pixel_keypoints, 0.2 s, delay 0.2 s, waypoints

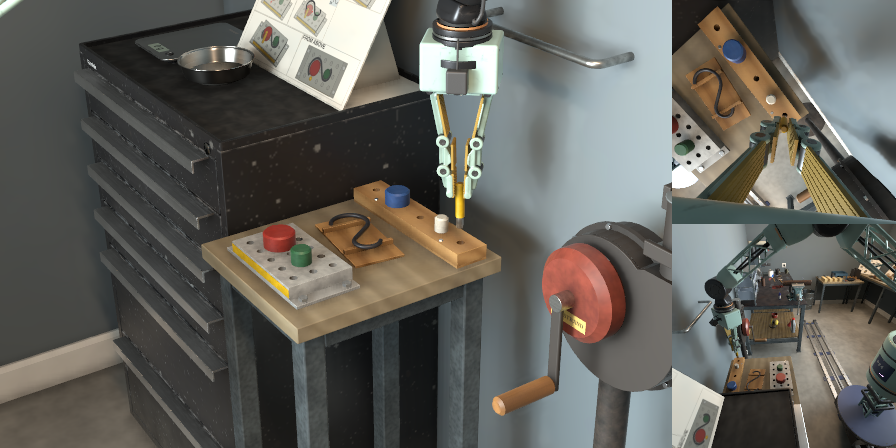R 198 -68 1788, 4 89 46, 97 7 -22, 14. Camera 858, -3 -89 -45

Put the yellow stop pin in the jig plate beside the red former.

R598309493590415493607416494
